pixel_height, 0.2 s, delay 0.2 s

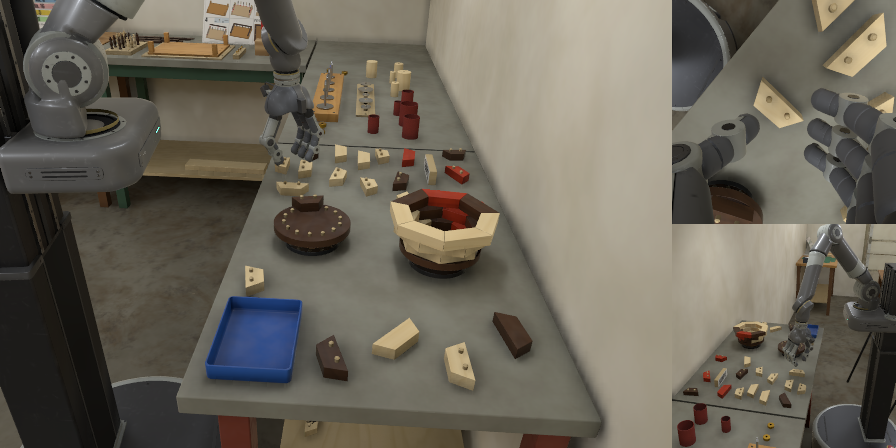R -98 507 1243, 3 100 3, 78 -4 63, 45, tips 0 -36 176, 30 33 178, 0 33 178, -30 33 178. Base. Camera 610, 1 49 87, 100 -3 0

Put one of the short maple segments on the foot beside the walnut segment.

R283144087501558499500t500499500i500500500m500500500r500500500 B500500500
